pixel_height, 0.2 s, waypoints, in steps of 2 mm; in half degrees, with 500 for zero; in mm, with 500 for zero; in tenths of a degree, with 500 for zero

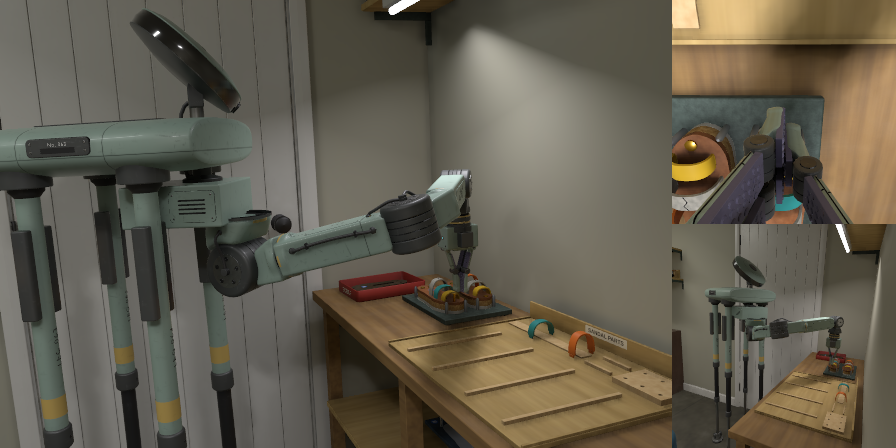R 279 361 1337, 0 100 1, -95 1 -31, 0. Base. Camera 1259, -1 15 99, 100 6 0

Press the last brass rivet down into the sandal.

R455285446499501501500 B500500500
